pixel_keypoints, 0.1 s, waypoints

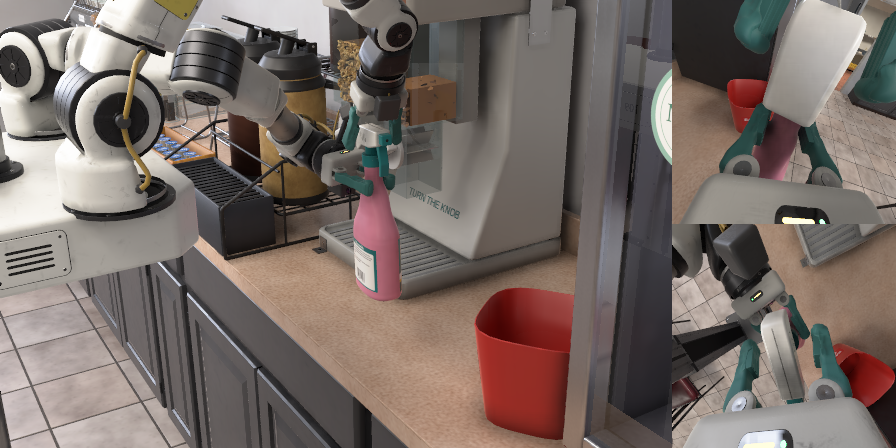R 55 -131 1317, -9 74 67, 95 -14 28, 58. L 61 -62 1336, 63 38 -68, -78 24 -58, 28. Camera 742, -3 -93 -37

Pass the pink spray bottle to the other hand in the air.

R545267499524371504547366495 L490399500534439506543435494
